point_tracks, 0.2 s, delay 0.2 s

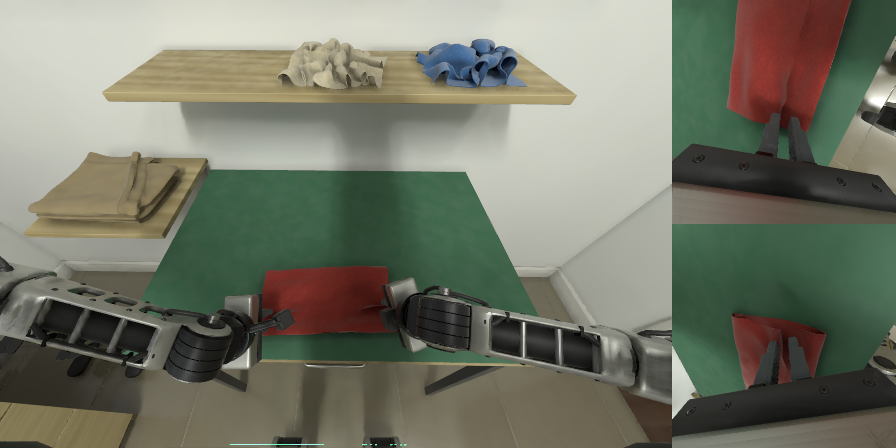R 113 177 527, -13 24 96, 31 93 -19, 14. L -145 195 514, 11 19 97, 4 98 -20, 14. Base. Head 0 50. Camera 1351, 0 -64 -77
0: (412.5, 312.8, 0.412)
1: (385.4, 298.4, 0.531)
2: (391.0, 314.6, 0.524)
10: (235.8, 331.0, 0.397)
11: (264.8, 326.2, 0.511)
12: (265.0, 309.1, 0.517)
base: (0.000, 0.000, 0.000)
head: (0.002, 0.872)

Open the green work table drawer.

0: (416.9, 309.2, 0.395)
1: (387.6, 305.5, 0.510)
2: (395.8, 325.7, 0.495)
10: (230.9, 327.5, 0.379)
11: (260.5, 337.3, 0.483)
12: (261.9, 315.2, 0.498)
